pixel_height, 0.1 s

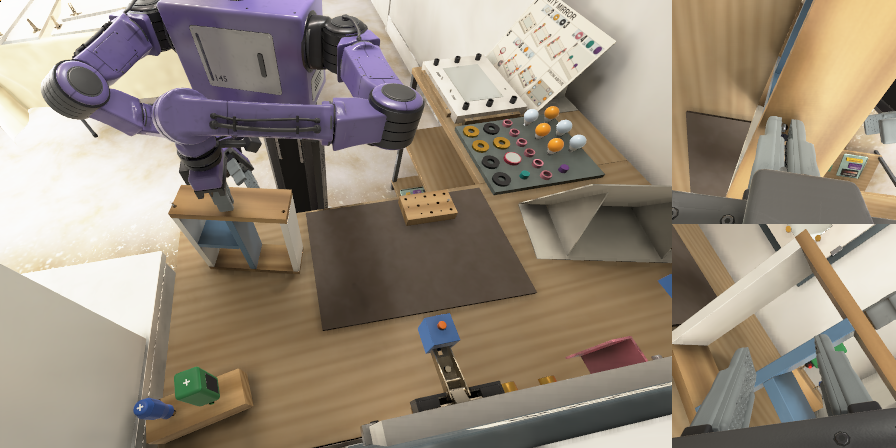R -237 615 541, 50 1 -86, -35 -91 -21, 50. L -237 516 405, 0 100 -1, -16 1 99, 7. Base. Camera 799, -1 83 56, 100 2 0

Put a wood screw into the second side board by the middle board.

R247183184500500500500 L224202283500500500513 B500500500
